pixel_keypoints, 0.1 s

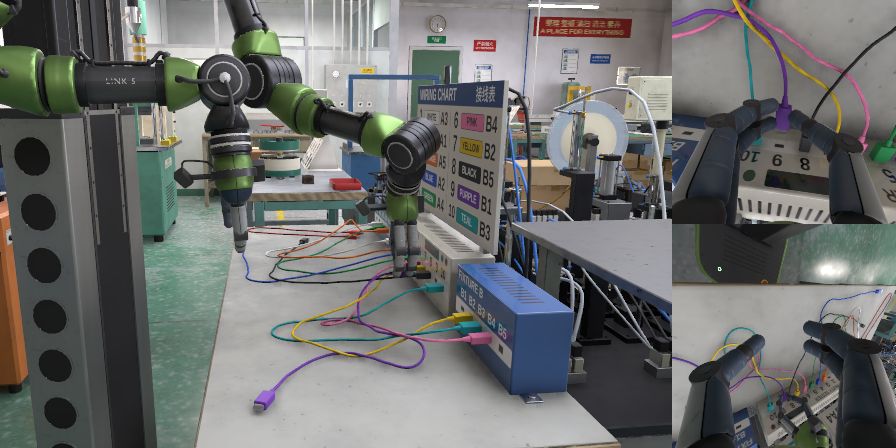R -159 11 921, -6 74 67, -25 -66 71, 42, tips 0 -30 145, 12 29 147, -12 29 146. L 119 80 1051, 1 99 14, -14 -14 98, 10, tips 0 13 144, 12 -14 146, -12 -14 146. Base. Camera 383, 0 -98 -22

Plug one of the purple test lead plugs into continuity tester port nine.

R396420500404530498398488502t500500500i500500500m500500500 L566470500564563495566568505t500474486i500523489m500523489 B500500500
